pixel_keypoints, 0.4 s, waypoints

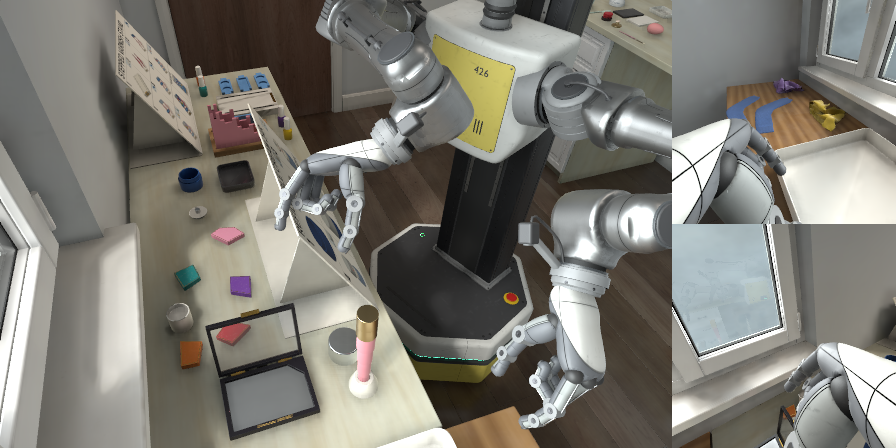R -33 10 674, -30 95 7, -89 -30 33, 53, tips 11 3 134, 16 99 135, 7 47 80, -11 43 71. L 222 209 616, -53 71 47, -27 -66 70, 35, tips 13 -15 134, 16 -86 136, 7 -47 80, -11 -44 71. Base. Camera 1558, 0 -72 -69

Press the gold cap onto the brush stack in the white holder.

R489364478487507477437479481t500500500i500500500m500500500r500500500 L749662500664718502689783497t500500500i500499500m500500500r500500499 B500500500
